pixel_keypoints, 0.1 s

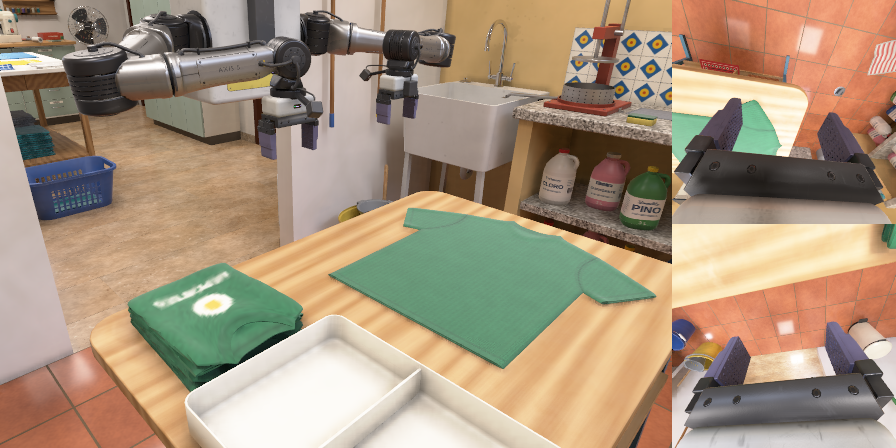R -94 -156 994, -1 91 42, -72 28 -64, 94. L 158 -282 1276, -1 91 42, 72 -28 64, 94. Base. Camera 482, 1 -91 -42

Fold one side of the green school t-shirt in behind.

R451312510474393509431409510 L561280508
